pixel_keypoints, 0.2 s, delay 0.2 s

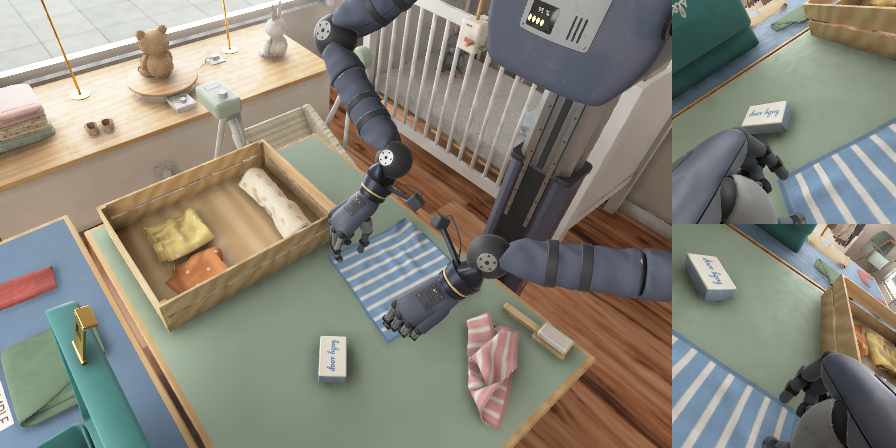R 31 61 1003, 0 73 68, -87 34 -37, 22, tips 15 21 124, 15 73 126, 7 44 74, -10 40 66, -22 39 59. L 125 182 893, -14 54 83, 87 -33 36, 22, tips 15 -21 124, 15 -72 125, 7 -43 74, -10 -40 66, -21 -39 59. Base. Camera 1604, 3 -69 -72

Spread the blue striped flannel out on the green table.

R515487511523542511504553509t500500500i500500500m499500499r500500500l500500500 L580607515572638514552653512t500500500i500499500m500500500r500500500l501500499 B500500500
